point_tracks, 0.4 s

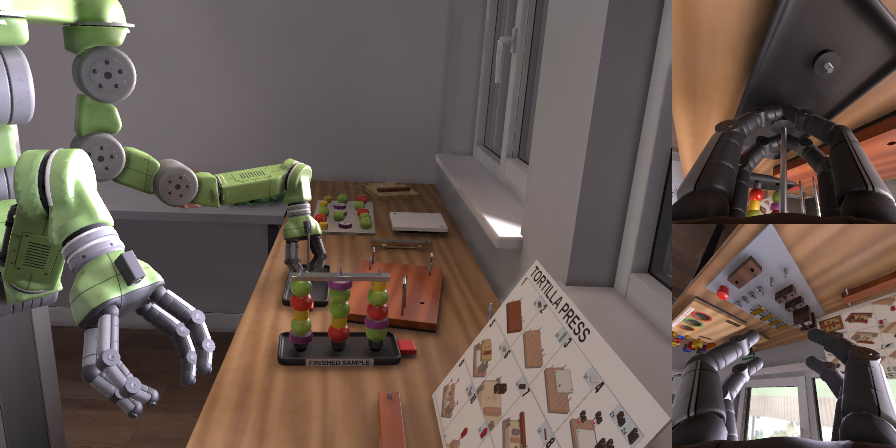R -176 166 605, 53 83 -15, 58 -23 78, 53, tips 18 -35 146, 18 34 146, -18 34 146, -18 -34 146. L -71 129 1461, 14 99 -3, 89 -11 44, 0, tips 20 6 144, 18 -8 145, -18 -4 143, -18 5 143. Base. Camera 585, 2 -96 -29
0: (112.4, 284.5, 0.623)
1: (137.2, 398.1, 0.577)
2: (193.6, 366.9, 0.634)
3: (0.018, -0.035, 0.146)
4: (0.018, 0.034, 0.146)
5: (-0.018, 0.034, 0.146)
6: (-0.018, -0.034, 0.146)
10: (300.4, 226.9, 1.464)
11: (310.5, 273.2, 1.466)
12: (303.3, 274.4, 1.457)
13: (0.020, 0.006, 0.144)
14: (0.018, -0.008, 0.145)
15: (-0.018, -0.004, 0.143)
16: (-0.018, 0.005, 0.143)
base: (0.000, 0.000, 0.000)

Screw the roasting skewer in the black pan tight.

0: (113.2, 284.2, 0.623)
1: (137.9, 397.7, 0.577)
2: (194.4, 366.5, 0.634)
4: (0.018, 0.035, 0.146)
5: (-0.018, 0.035, 0.146)
6: (-0.018, -0.035, 0.146)
10: (312.2, 227.3, 1.467)
11: (311.5, 274.9, 1.460)
12: (303.9, 274.1, 1.464)
13: (0.018, -0.018, 0.128)
14: (0.018, 0.030, 0.115)
15: (-0.018, 0.031, 0.117)
16: (-0.018, -0.031, 0.116)
